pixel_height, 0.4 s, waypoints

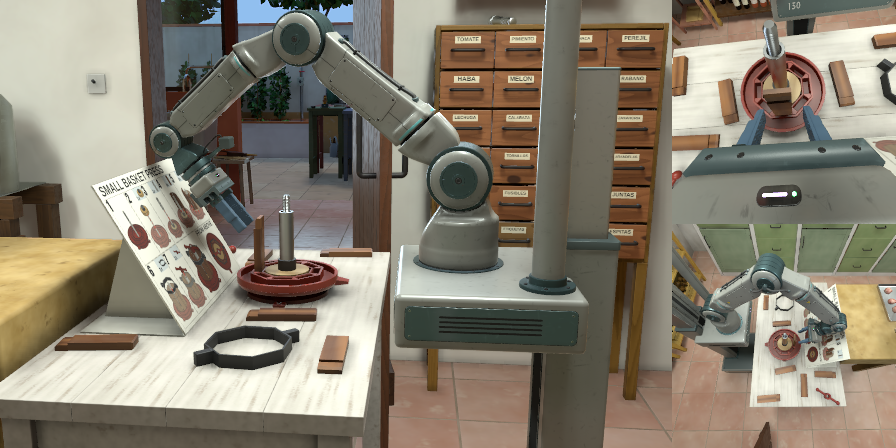R -193 307 1457, 64 77 -6, -11 1 -99, 54. Base. Camera 456, 0 21 98, 100 0 0

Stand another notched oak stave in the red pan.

R239214178501495508500 B500500500
